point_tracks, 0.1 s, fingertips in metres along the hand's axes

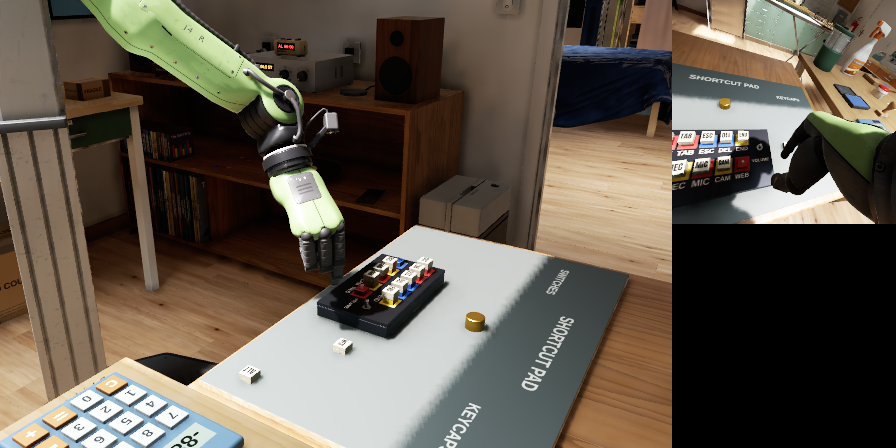R -12 60 808, 9 85 52, 40 44 -80, 14, tips 15 26 125, 15 67 126, 7 43 74, -10 41 66. Base. Camera 445, 0 -93 -37
0: (316.9, 188.6, 0.746)
1: (321.5, 261.2, 0.822)
2: (331.4, 273.9, 0.795)
3 thumb: (0.015, 0.026, 0.125)
4 index: (0.015, 0.067, 0.126)
5 middle: (0.007, 0.043, 0.074)
6 ring: (-0.010, 0.041, 0.066)
base: (0.000, 0.000, 0.000)

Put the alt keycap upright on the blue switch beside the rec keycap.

0: (300.7, 195.4, 0.728)
1: (310.8, 270.6, 0.801)
2: (316.6, 284.3, 0.771)
3 thumb: (0.015, 0.026, 0.124)
4 index: (0.015, 0.068, 0.125)
